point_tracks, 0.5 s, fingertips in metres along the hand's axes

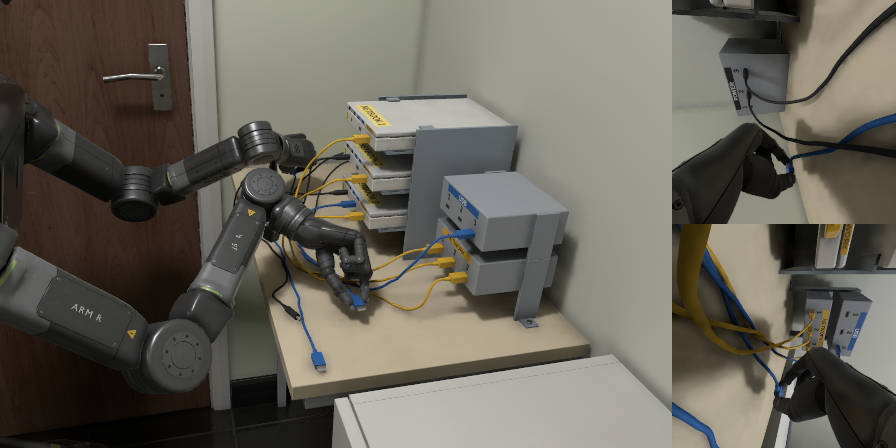R 30 114 960, 28 89 -36, 94 -18 28, 3, tips 13 34 125, 15 60 127, 7 44 67, -10 42 59, -21 41 54. L -99 -126 1408, -25 19 95, -94 19 -29, 3, tips 14 -34 125, 16 -60 127, 7 -44 67, -10 -41 60, -22 -40 54. Base. Camera 576, 4 -89 -46
0: (332.8, 227.4, 1.004)
1: (347.1, 296.8, 0.957)
2: (360.8, 293.6, 0.963)
3 thumb: (0.013, 0.034, 0.125)
4 index: (0.015, 0.060, 0.127)
5 middle: (0.007, 0.044, 0.067)
6 ring: (-0.010, 0.042, 0.059)
7 little: (-0.021, 0.041, 0.054)
10: (302.4, 152.7, 1.294)
11: (287.3, 169.3, 1.405)
12: (296.9, 167.7, 1.412)
13 thumb: (0.014, -0.034, 0.125)
14 index: (0.016, -0.060, 0.127)
15 middle: (0.007, -0.044, 0.067)
16 ring: (-0.010, -0.041, 0.060)
17 little: (-0.022, -0.040, 0.054)
base: (0.000, 0.000, 0.000)

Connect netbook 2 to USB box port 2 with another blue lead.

0: (312.6, 198.3, 0.979)
1: (345.5, 264.0, 0.947)
2: (355.2, 259.5, 0.958)
3 thumb: (0.014, 0.042, 0.124)
4 index: (0.016, 0.052, 0.124)
5 middle: (0.007, 0.044, 0.066)
7 little: (-0.021, 0.041, 0.053)
10: (250.7, 152.2, 1.202)
11: (255.8, 169.4, 1.320)
12: (265.0, 169.2, 1.320)
13 thumb: (0.016, -0.045, 0.122)
14 index: (0.018, -0.048, 0.123)
15 middle: (0.007, -0.044, 0.066)
16 ring: (-0.010, -0.042, 0.059)
17 little: (-0.021, -0.040, 0.054)
